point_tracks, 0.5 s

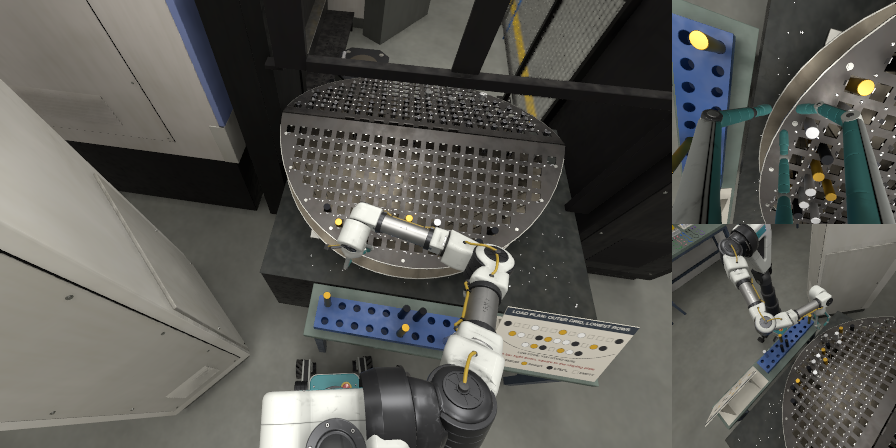R 64 110 1202, 5 25 97, 41 -89 21, 43, tips 0 -28 199, 24 14 199, -24 14 199. Base. Camera 1362, 0 -48 -88
0: (352.3, 246.7, 1.086)
1: (348.7, 260.4, 1.195)
2: (355.5, 244.9, 1.209)
3: (0.000, -0.028, 0.199)
4: (0.024, 0.014, 0.199)
5: (-0.024, 0.014, 0.199)
base: (0.000, 0.000, 0.000)

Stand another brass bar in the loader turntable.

0: (329.4, 274.6, 1.090)
1: (326.7, 292.5, 1.184)
2: (333.9, 277.3, 1.210)
5: (-0.025, 0.014, 0.199)
